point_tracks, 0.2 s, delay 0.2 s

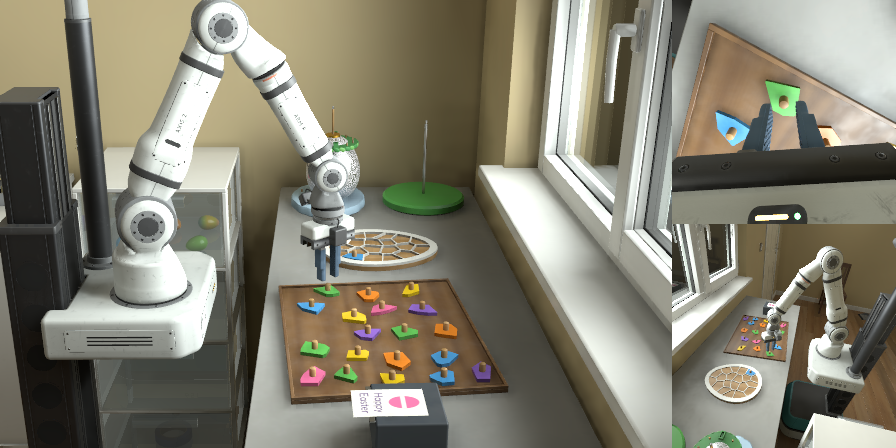R -18 104 1859, 0 94 35, 78 -22 59, 25. Camera 809, 0 -94 -35
0: (326.8, 219.2, 1.817)
1: (318.6, 274.3, 1.846)
2: (334.9, 269.0, 1.873)

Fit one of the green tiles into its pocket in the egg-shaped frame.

0: (326.9, 225.7, 1.821)
1: (318.7, 280.5, 1.850)
2: (335.0, 275.2, 1.877)
